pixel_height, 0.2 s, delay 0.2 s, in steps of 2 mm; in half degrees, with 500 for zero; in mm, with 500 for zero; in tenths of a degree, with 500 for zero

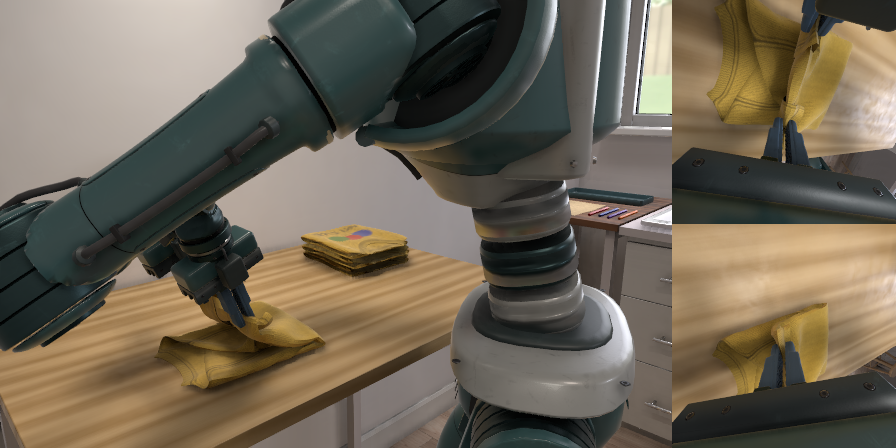R -220 304 810, 35 92 19, 68 -39 62, 6. L -143 303 713, 22 92 31, 70 -38 61, 6. Base. Camera 1186, -1 23 97, 100 2 0

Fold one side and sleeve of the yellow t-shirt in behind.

R198308429507500494499 L234333429506500493499
